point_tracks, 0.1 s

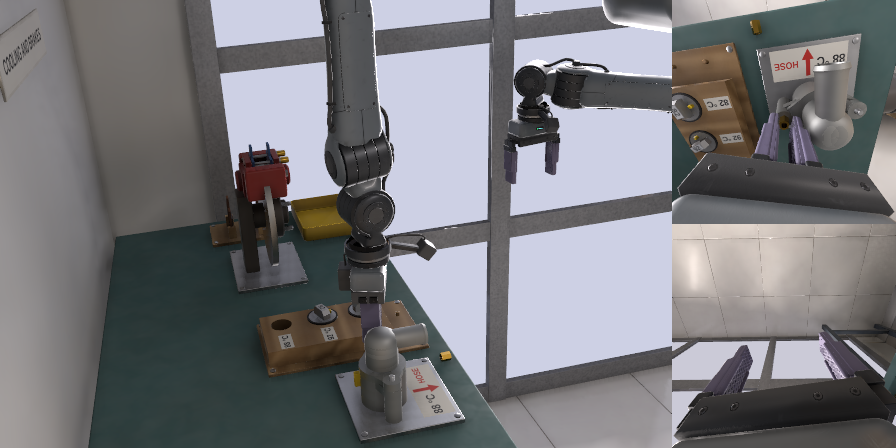R 430 -113 1639, 7 92 40, -92 21 -32, 94. L 57 166 1162, 7 92 40, -10 40 -91, 18. Base. Camera 715, -7 -92 -40
0: (531.8, 119.0, 1.591)
1: (551.4, 167.0, 1.657)
2: (508.1, 176.7, 1.620)
10: (367.4, 260.4, 1.114)
11: (370.5, 335.8, 1.144)
12: (371.8, 322.8, 1.179)
base: (0.000, 0.000, 0.000)

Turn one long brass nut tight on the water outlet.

0: (531.9, 119.0, 1.591)
1: (551.4, 167.0, 1.657)
2: (508.1, 176.7, 1.620)
10: (367.3, 261.9, 1.115)
11: (371.3, 334.0, 1.153)
12: (370.9, 327.1, 1.172)
